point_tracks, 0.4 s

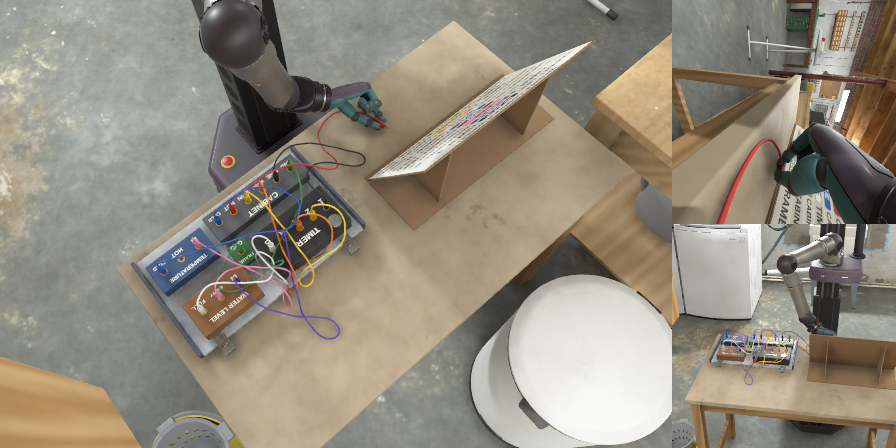R 93 -231 1334, 71 63 32, 59 -78 22, 0, tips 14 38 124, 16 59 127, 7 44 64, -10 41 57, -22 41 52. Base. Camera 1149, -5 -38 -92
0: (338.8, 83.1, 1.296)
1: (373.8, 123.9, 1.332)
2: (378.9, 117.4, 1.336)
3: (0.014, 0.038, 0.124)
4: (0.016, 0.059, 0.127)
5: (0.007, 0.044, 0.064)
6: (-0.010, 0.041, 0.057)
7: (-0.022, 0.041, 0.052)
base: (0.000, 0.000, 0.000)

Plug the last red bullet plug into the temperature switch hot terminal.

0: (336.6, 59.7, 1.221)
1: (373.4, 103.9, 1.258)
2: (378.9, 97.1, 1.262)
3: (0.016, 0.047, 0.122)
4: (0.018, 0.045, 0.123)
5: (0.007, 0.045, 0.062)
6: (-0.011, 0.042, 0.056)
7: (-0.022, 0.042, 0.050)
